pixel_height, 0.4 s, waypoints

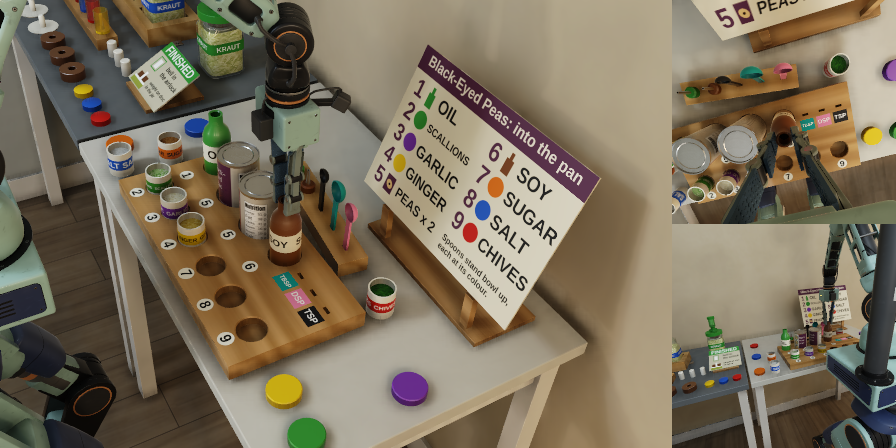R -36 790 974, 0 100 0, 50 0 -87, 25. Base. Camera 951, 3 65 76, 100 -5 0

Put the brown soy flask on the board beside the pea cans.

R285196159500500500516 B500500500
